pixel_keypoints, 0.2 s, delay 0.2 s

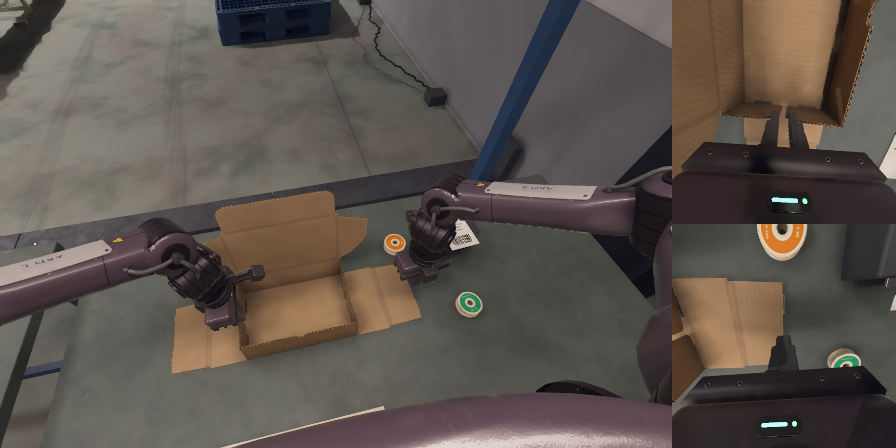R 189 134 785, 3 58 81, 96 -25 15, 0. L -214 194 717, 9 54 84, 22 81 -54, 13. Base. Head -13 53. Camera 765, 0 -60 -80

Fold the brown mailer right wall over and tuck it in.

R594550531581589526588585526 L382606520404647516402622520 B500500500
